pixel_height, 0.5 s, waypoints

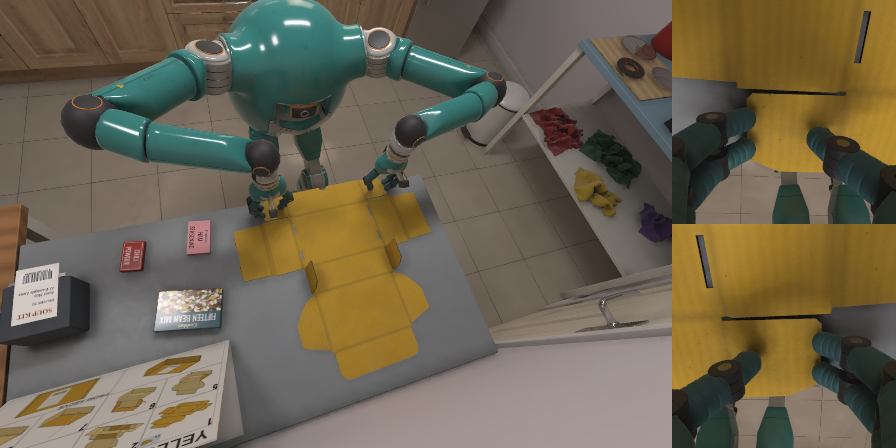R -60 774 386, 4 100 2, -95 5 -30, 34, tips 0 -24 146, 12 27 148, -12 27 148. L 243 773 485, -5 100 -2, -95 -5 -32, 34, tips 0 24 146, 12 -27 148, -12 -27 148. Base. Camera 798, 14 90 41, 99 -15 0

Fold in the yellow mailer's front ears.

R274203045498499507485t500500500i500487496m500488496 L376182045503501493485t500500499i500512496m500512496 B500500500
